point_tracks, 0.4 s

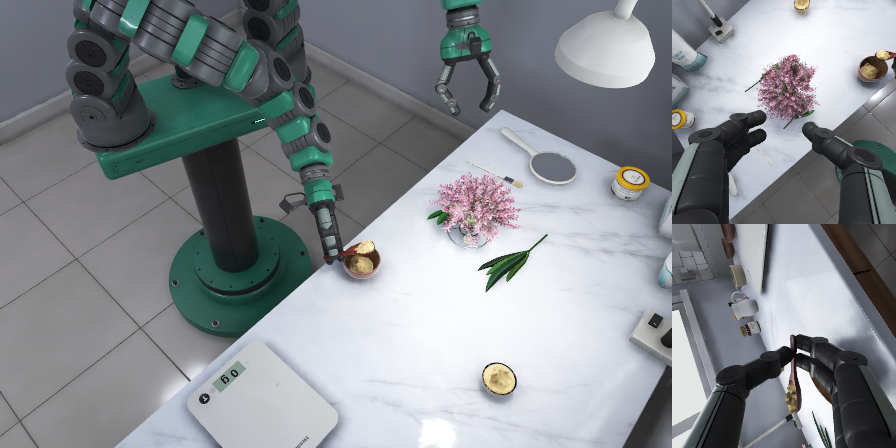R -5 58 1002, 23 95 -21, 6 20 98, 0, tips 0 1 140, 12 18 147, -12 18 147. L 263 -232 1005, 19 91 37, -98 16 9, 39, tips 0 29 145, 12 -27 147, -12 -27 147. Camera 891, 0 -64 -77
0: (318.7, 194.8, 1.027)
1: (332.3, 251.8, 0.992)
2: (333.0, 253.3, 1.011)
3: (0.000, 0.001, 0.140)
4: (0.012, 0.018, 0.147)
5: (-0.012, 0.018, 0.147)
10: (463.7, 40.7, 0.961)
11: (454.3, 107.3, 1.008)
12: (484.7, 101.8, 1.003)
13: (0.000, 0.029, 0.145)
14: (0.012, -0.027, 0.147)
15: (-0.012, -0.027, 0.147)

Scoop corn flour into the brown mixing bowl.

0: (318.5, 194.7, 1.027)
1: (331.5, 252.0, 0.992)
2: (332.1, 253.4, 1.012)
3: (0.000, 0.003, 0.140)
4: (0.012, 0.014, 0.146)
5: (-0.012, 0.013, 0.145)
10: (463.7, 40.7, 0.961)
11: (454.2, 107.4, 1.008)
12: (484.8, 101.8, 1.003)
